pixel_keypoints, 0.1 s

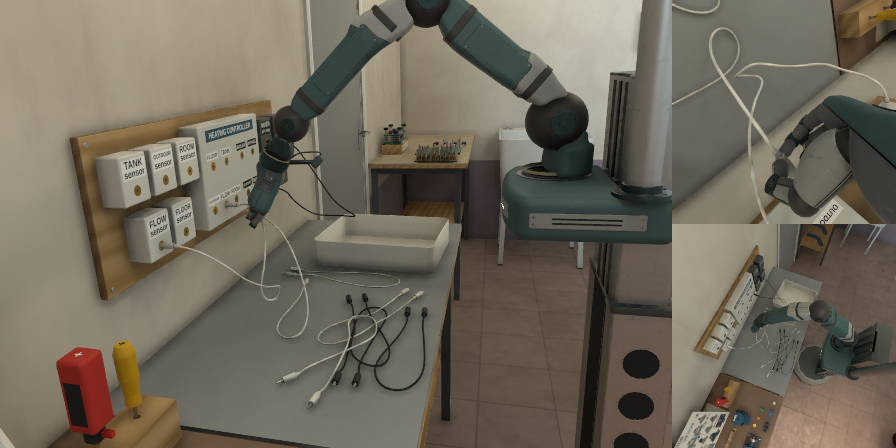R -181 -16 1219, -32 48 82, -30 77 -56, 1, tips 18 34 106, 19 56 108, 6 45 63. Base. Camera 566, -5 -96 -28

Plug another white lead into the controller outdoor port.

R416449510406486508403492511t500506497i501492496m500500500 B500500500
